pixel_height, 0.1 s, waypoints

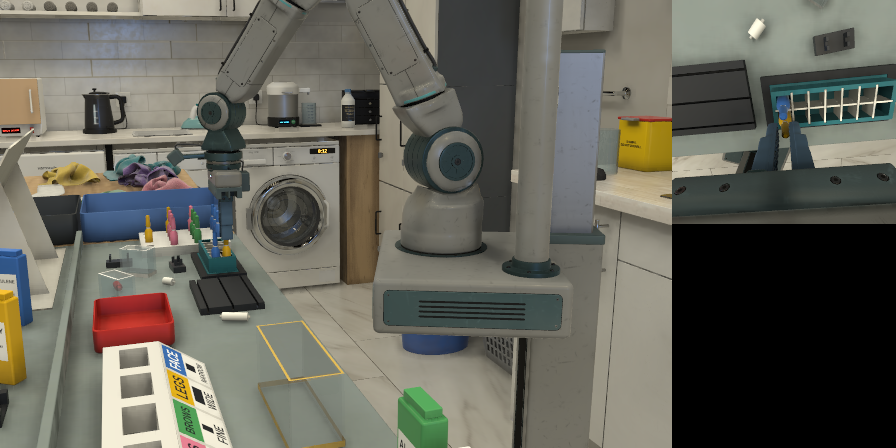R -208 296 1291, -1 100 0, -30 -1 95, 11. Base. Camera 381, 0 21 98, 100 1 0

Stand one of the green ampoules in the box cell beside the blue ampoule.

R225230087500500499498 B500500500
